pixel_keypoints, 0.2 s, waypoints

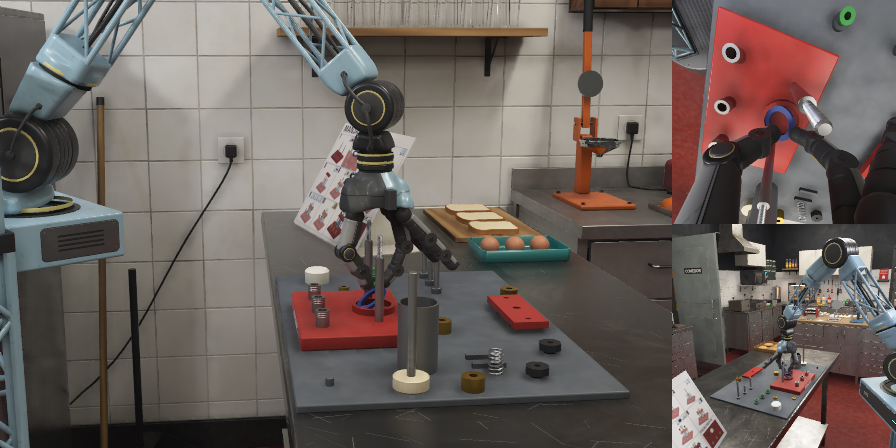R 65 85 1439, 1 98 20, 92 -9 37, 10, tips 0 -17 176, 30 127 155, 0 17 178, -30 127 155. Base. Camera 465, 0 -98 -20

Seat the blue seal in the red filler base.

R538471500532578501543577498t500500501i500500500m500485494r500500500 B500500500
